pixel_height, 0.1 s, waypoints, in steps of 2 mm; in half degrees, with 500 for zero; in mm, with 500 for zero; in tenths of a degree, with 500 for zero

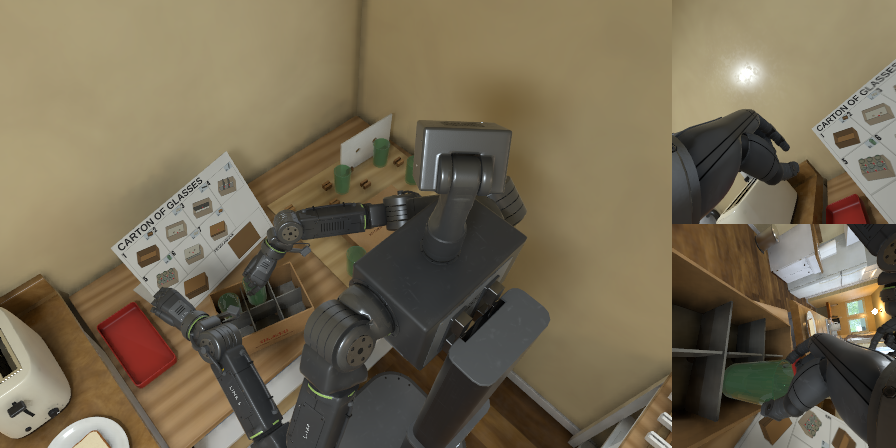R -212 1164 657, -44 88 15, -32 0 -95, 36, tips 12 5 105, 12 69 105, 5 38 53, -8 36 47, -18 35 42. L -380 1016 528, -57 71 42, 57 71 -41, 9, tips 13 -24 104, 13 -55 105, 6 -37 62, -9 -34 56, -18 -33 50. Base. Camera 2173, 0 81 59, 100 0 0

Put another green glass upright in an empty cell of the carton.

R255290482500501499485t500513500i501487498m500500500r500500500l500500500 L166299579500500500501t500501500i500500500m500500500r500500500l500500499 B501500500
